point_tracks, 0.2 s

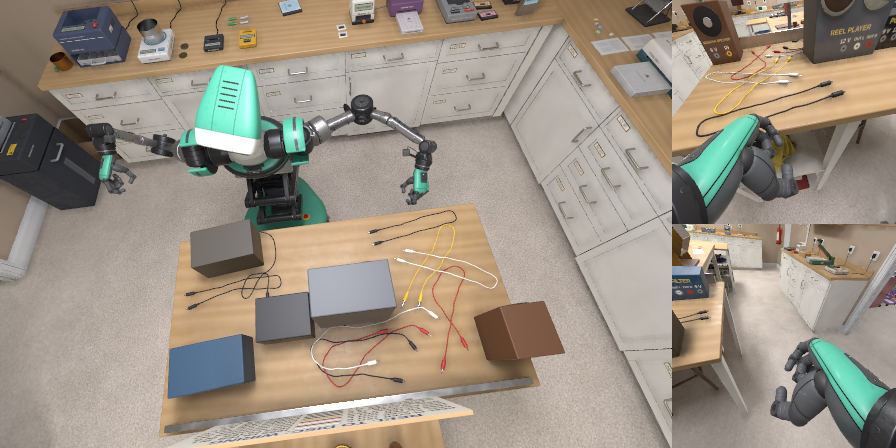R -806 -141 1174, 47 58 66, -49 80 -36, 14, tips 17 26 106, 17 68 108, 6 43 74, -10 40 66, -21 40 59. L 285 -110 1252, -43 49 76, -26 -87 41, 17, tips 17 -24 107, 17 -69 108, 6 -43 74, -10 -40 66, -21 -40 59. Base. Camera 1110, -5 -42 -90
0: (98.3, 165.0, 1.094)
1: (131.9, 183.6, 1.180)
2: (125.5, 190.2, 1.168)
3: (0.017, 0.026, 0.106)
4: (0.017, 0.068, 0.108)
5: (0.006, 0.043, 0.074)
6: (-0.010, 0.040, 0.066)
7: (-0.021, 0.040, 0.059)
10: (422.0, 179.2, 1.160)
11: (401.8, 192.8, 1.259)
12: (405.0, 200.3, 1.244)
13: (0.017, -0.024, 0.107)
14: (0.017, -0.069, 0.108)
15: (0.006, -0.043, 0.074)
16: (-0.010, -0.040, 0.066)
17: (-0.021, -0.040, 0.059)
base: (0.000, 0.000, 0.000)

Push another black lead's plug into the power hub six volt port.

0: (98.3, 164.9, 1.094)
1: (131.8, 183.6, 1.180)
2: (125.4, 190.1, 1.168)
5: (0.006, 0.043, 0.073)
10: (421.9, 179.2, 1.160)
11: (401.7, 192.8, 1.259)
12: (405.0, 200.2, 1.244)
13: (0.017, -0.023, 0.107)
16: (-0.010, -0.040, 0.067)
base: (0.039, -0.043, 0.001)
